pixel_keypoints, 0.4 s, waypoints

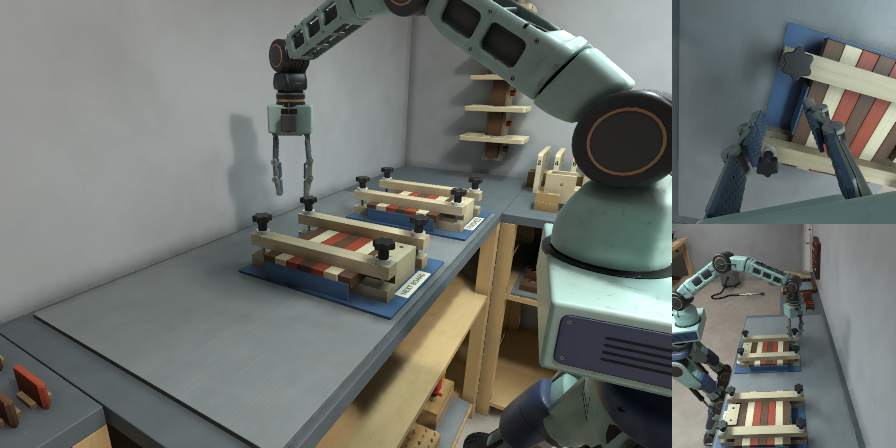R -100 -89 975, -1 95 31, 100 1 -3, 50. Base. Camera 401, 0 -95 -32

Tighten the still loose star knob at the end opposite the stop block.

R465365532454441519478438544 B500500500
